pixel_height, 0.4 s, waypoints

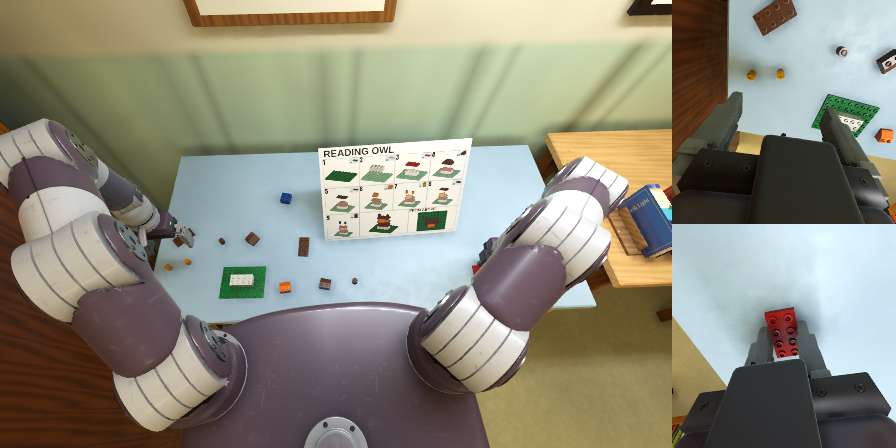R 443 909 341, 0 100 0, 0 0 100, 31. L -442 779 366, 0 100 0, 99 0 10, 94. Base. Camera 923, 0 88 48, 100 0 0

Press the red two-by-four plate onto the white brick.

R487265038500500500469 L169242144
